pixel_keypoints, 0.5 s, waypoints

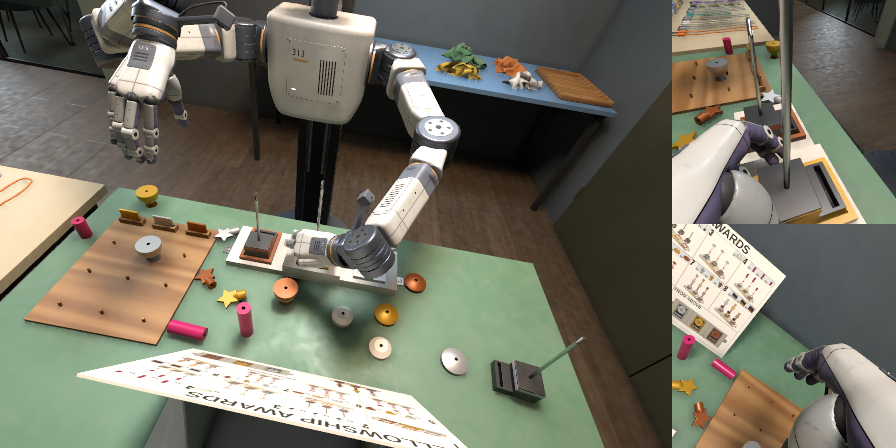R -282 -144 543, -12 71 69, -14 68 -72, 96, tips 15 -12 123, 21 106 124, 4 106 125, -13 107 122, -28 104 102. L -48 51 756, -3 19 98, 98 18 -1, 69, tips 14 -5 125, 23 -88 126, 6 -89 126, -10 -41 60, -22 -41 55. Base. Camera 1417, 12 -71 -69

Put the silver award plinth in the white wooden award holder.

R310256500 L482522418497535437460531424t501497500i500501500m500502500r500500505l501502504 B500500500
